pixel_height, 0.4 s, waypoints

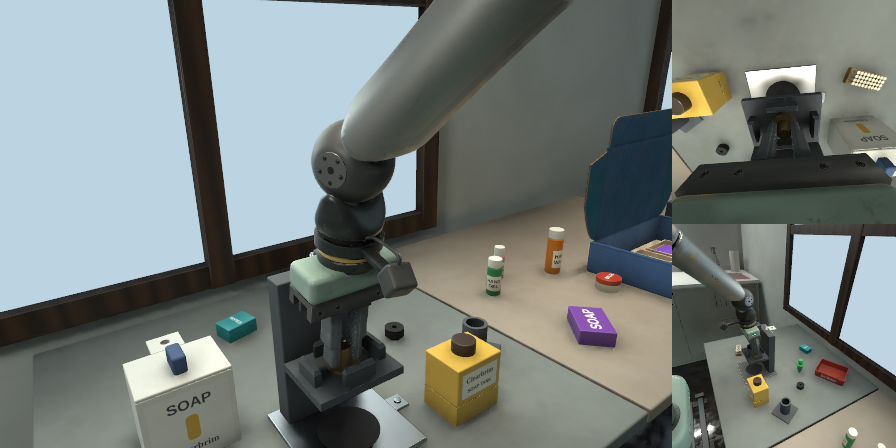R -5 299 447, -8 99 13, -84 0 -54, 18. Camera 413, -1 31 95, 100 4 0

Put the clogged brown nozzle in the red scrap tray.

R341338129500500500491
